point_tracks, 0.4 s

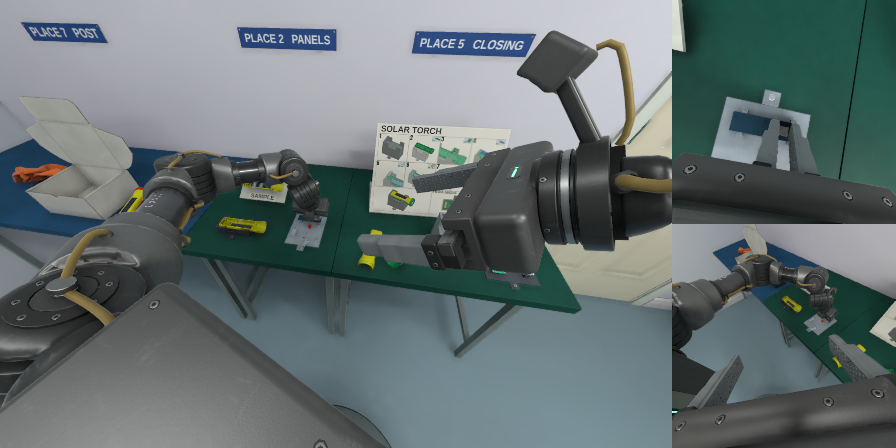R 72 -15 260, -63 2 77, 62 -58 52, 110. L -74 -29 859, 8 31 95, 99 12 -12, 14. Camera 1423, 0 -70 -71
0: (544.0, 198.2, 0.167)
1: (368.0, 247.4, 0.226)
2: (425.1, 180.7, 0.294)
10: (308.5, 202.0, 0.745)
11: (319.1, 215.5, 0.857)
12: (310.1, 214.4, 0.861)

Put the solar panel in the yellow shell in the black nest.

10: (308.4, 201.0, 0.743)
11: (317.2, 214.4, 0.855)
12: (311.8, 213.8, 0.858)
